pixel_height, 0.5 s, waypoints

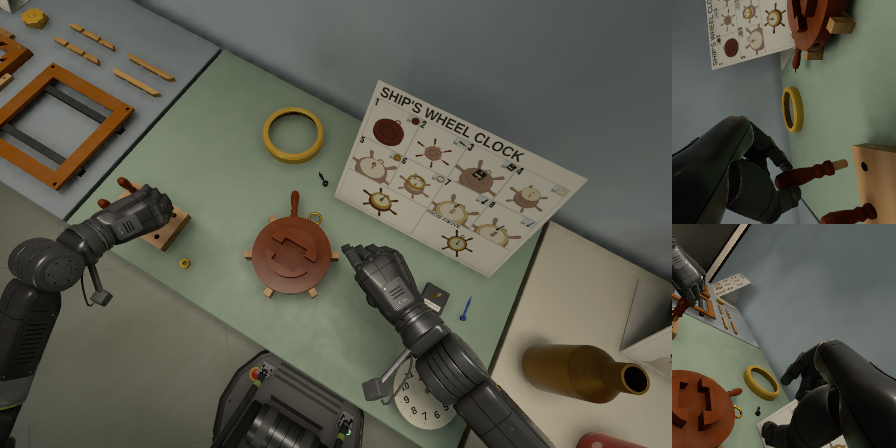R 65 583 123, -30 82 49, -44 -58 69, 29, tips 15 16 124, 15 77 126, 6 44 74, -10 40 66, -22 39 60. L -325 658 266, -14 65 75, -97 5 -23, 7, tips 15 -30 124, 16 -59 125, 7 -43 66, -10 -40 58, -21 -40 53. Base. Camera 788, 6 95 32, 100 -6 0

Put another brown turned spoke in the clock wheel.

R353263205500500500501t500499500i500500500m500499500r500499500l500500500 L166199134469493471493t501488496i502512496m500499497r499499498l500499499 B500500500
